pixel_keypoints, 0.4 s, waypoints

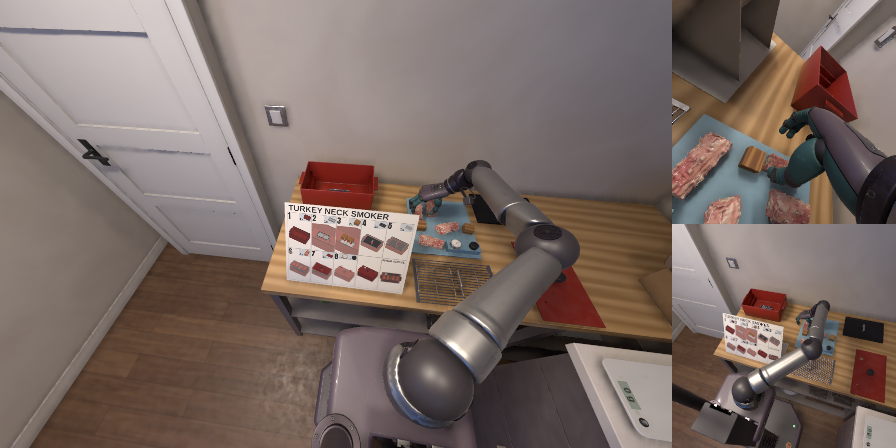R 350 -53 905, 0 60 80, -98 -15 11, 56, tips 15 11 125, 24 82 125, 6 82 125, -10 40 66, -21 39 59. Base. Camera 791, 0 -60 -80

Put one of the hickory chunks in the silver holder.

R600451501600484501578481499t500500500i500500500m500500500l499500500 B500500500
